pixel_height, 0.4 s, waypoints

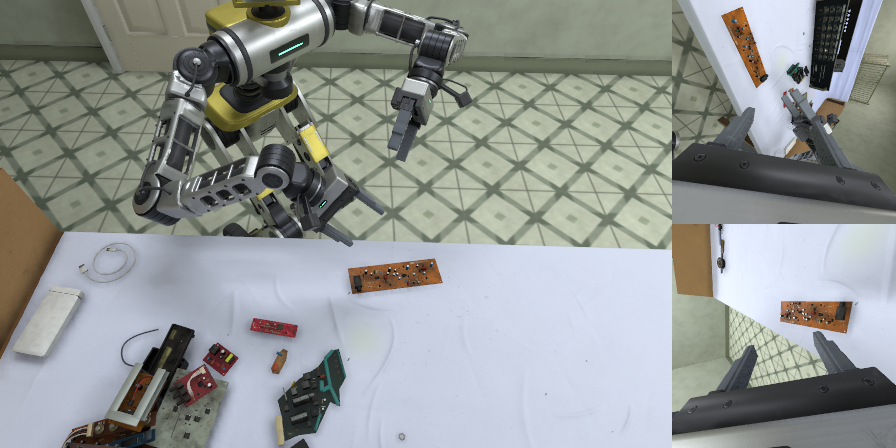R 55 659 481, 73 67 -8, -65 66 -37, 79. L 127 580 606, -35 58 -74, -31 -81 -49, 79. Camera 811, 1 81 59, 100 -1 0

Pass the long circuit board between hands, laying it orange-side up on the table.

R365237124468460508500 L409153218489521479500
